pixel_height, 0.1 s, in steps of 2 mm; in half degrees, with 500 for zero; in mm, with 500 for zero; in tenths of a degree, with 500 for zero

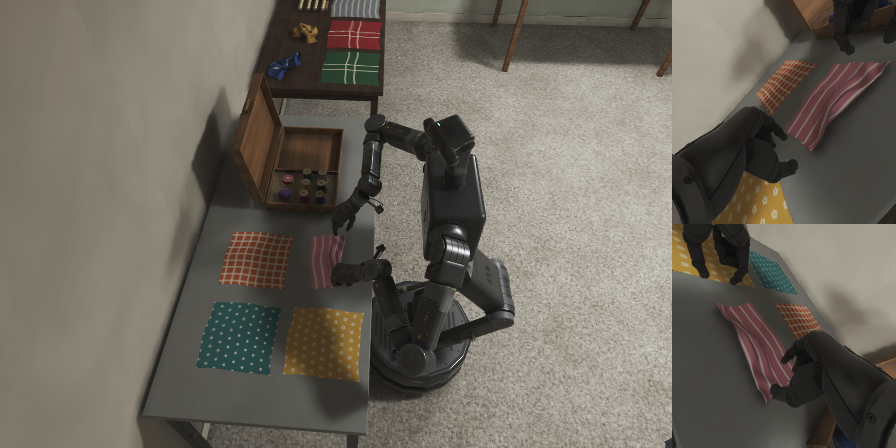R 1 1450 1116, -12 99 -4, -86 -12 -50, 23, tips 15 21 125, 15 73 125, 6 44 74, -10 41 66, -21 39 60. L -4 1460 893, -15 99 5, 91 16 -38, 21, tips 15 -22 125, 15 -72 126, 7 -44 74, -10 -40 66, -22 -39 60. Base. Camera 2336, -1 78 62, 100 2 0

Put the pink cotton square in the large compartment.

R339232444501488498501t500501500i499500500m500500500r500499500l500500500 L339282440499504498501t500500500i500500500m500500500r500500500l500500500 B500500500
